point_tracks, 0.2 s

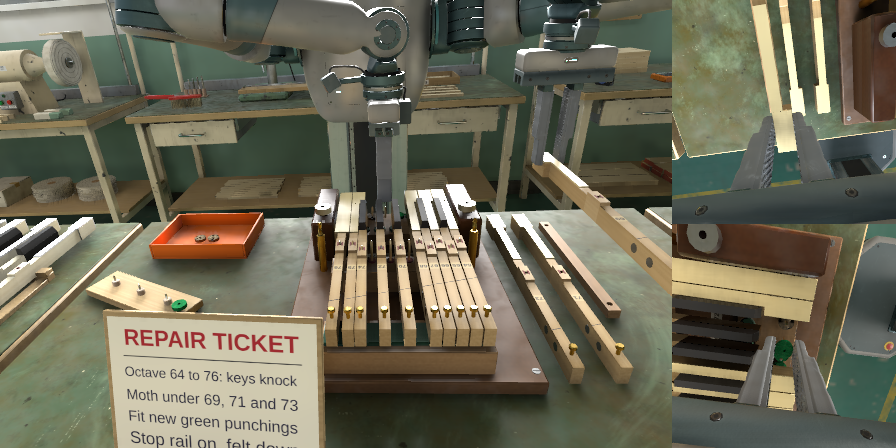R 87 -58 762, 7 89 45, 7 -45 89, 20. L 350 -112 704, 6 89 45, -100 2 9, 22. Camera 372, -7 -89 -45
0: (382.3, 123.5, 0.708)
1: (383.7, 194.8, 0.744)
2: (383.1, 186.0, 0.780)
10: (560.0, 79.5, 0.650)
11: (534.0, 155.7, 0.706)
12: (560.3, 154.7, 0.702)

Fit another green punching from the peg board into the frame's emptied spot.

0: (382.3, 132.3, 0.715)
1: (383.7, 202.1, 0.753)
2: (383.2, 193.9, 0.785)
10: (559.8, 79.2, 0.650)
11: (540.8, 155.3, 0.705)
12: (553.4, 154.8, 0.703)
